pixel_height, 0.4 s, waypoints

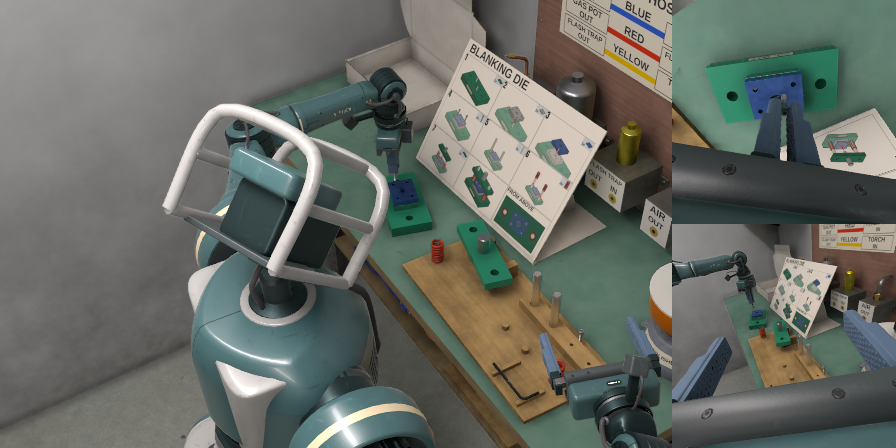R 267 939 764, -8 7 99, 99 -11 8, 110. L 20 1156 1441, 2 100 5, 20 -5 98, 8. Base. Camera 1275, -6 67 74, 100 9 0

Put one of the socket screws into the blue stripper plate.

R588335336 L391165105495495503492
